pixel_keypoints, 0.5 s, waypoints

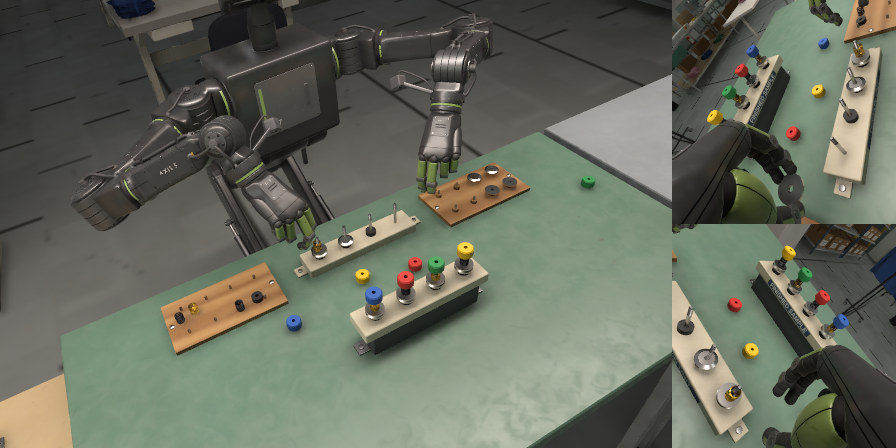R -78 23 934, 10 73 68, 81 33 -48, 31, tips 15 24 124, 24 70 125, 6 70 125, -10 41 65, -22 39 59. L 191 -86 1013, 9 75 66, 32 -65 69, 24, tips 15 -27 124, 24 -66 125, 6 -65 125, -10 -42 56, -22 -41 52. Base. Camera 743, -10 -74 -67

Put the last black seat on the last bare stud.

R415481482422542488434566478t500499500i500500500m500501500r500500501l500500500 L541378469546450466542463475t501483495i498509497m500508497r500499499l500499499 B500500500
